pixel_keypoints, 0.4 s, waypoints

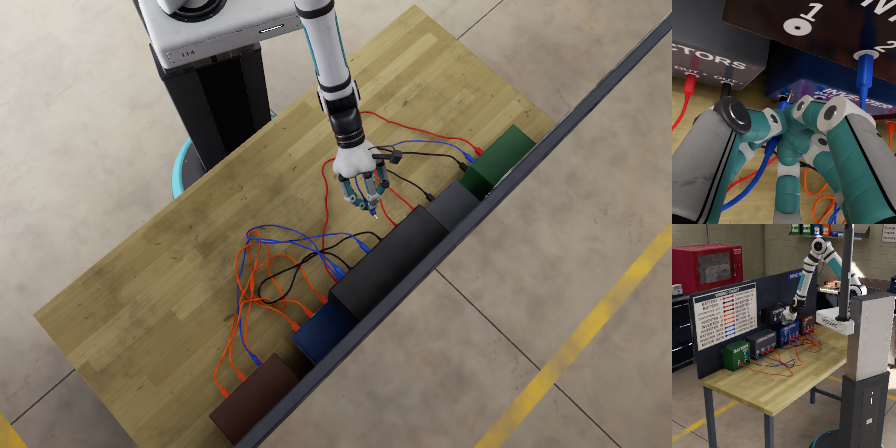R 73 -45 1166, 27 83 49, -96 25 11, 2, tips 0 -7 143, 10 -3 144, 4 5 143, -4 12 146, -11 -8 145. Base. Camera 1351, 4 -31 -95

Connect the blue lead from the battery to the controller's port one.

R519410485543475488536479487t500509494i483506488m490487489r509480486l519512486 B500500500
